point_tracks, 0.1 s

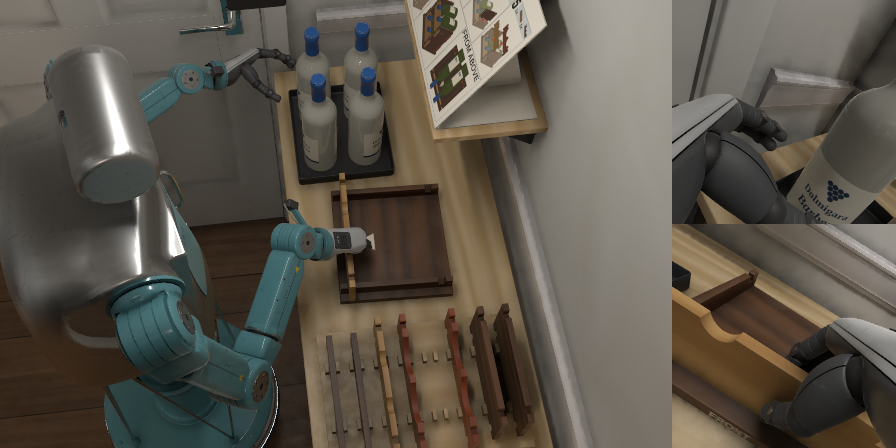R 26 48 1799, 2 22 98, 99 -12 1, 11, tips 15 33 125, 24 59 125, 7 59 125. L -120 -328 1918, 88 42 24, -28 85 -44, 87, tips 15 4 124, 21 -98 126, 4 -98 125. Base. Camera 1671, 0 -46 -89
0: (347.1, 234.1, 1.681)
1: (340.1, 246.4, 1.798)
2: (354.4, 244.7, 1.799)
3: (0.015, 0.033, 0.125)
4: (0.024, 0.059, 0.125)
5: (0.007, 0.059, 0.125)
10: (234.0, 53.7, 1.889)
11: (274.4, 96.9, 1.894)
12: (289.2, 60.3, 1.942)
13: (0.015, 0.004, 0.124)
14: (0.021, -0.098, 0.126)
15: (0.004, -0.098, 0.125)
base: (0.000, 0.000, 0.000)

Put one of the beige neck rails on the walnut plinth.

0: (347.2, 229.6, 1.665)
1: (339.2, 242.6, 1.782)
2: (355.6, 240.6, 1.782)
3: (0.015, 0.031, 0.125)
4: (0.024, 0.062, 0.125)
5: (0.007, 0.062, 0.125)
10: (233.9, 53.7, 1.889)
11: (274.4, 96.9, 1.894)
12: (289.1, 60.2, 1.941)
13: (0.015, 0.004, 0.125)
15: (0.004, -0.097, 0.125)
